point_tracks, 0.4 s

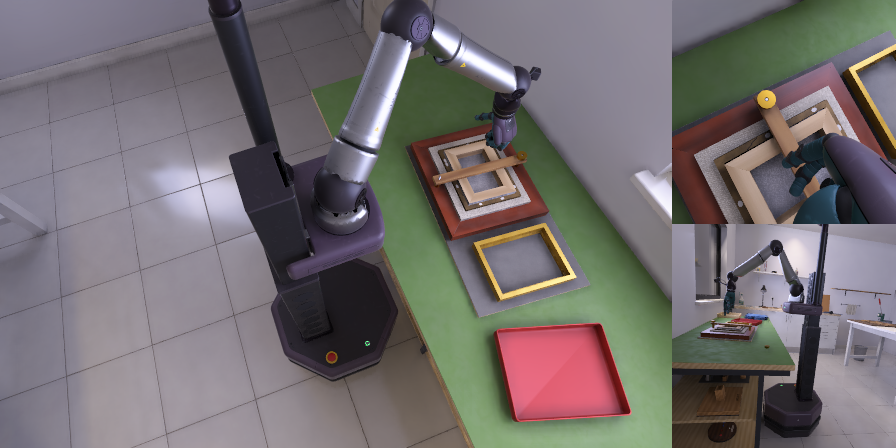R 446 -271 1218, -28 -6 96, 60 77 22, 72, tips 15 -3 125, 20 98 127, 3 70 119, -10 41 66, -21 39 60. Base. Camera 1989, -4 -44 -90
0: (515.4, 123.5, 1.103)
1: (478.7, 117.7, 1.208)
2: (495.1, 143.3, 1.228)
3: (0.015, -0.003, 0.125)
4: (0.020, 0.098, 0.127)
5: (0.003, 0.070, 0.119)
6: (-0.010, 0.041, 0.066)
7: (-0.021, 0.039, 0.060)
base: (0.000, 0.000, 0.000)

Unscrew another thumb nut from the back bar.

0: (515.5, 123.5, 1.103)
1: (476.6, 114.3, 1.205)
2: (497.2, 146.6, 1.231)
3: (0.015, -0.013, 0.123)
4: (0.024, 0.106, 0.124)
5: (0.006, 0.106, 0.125)
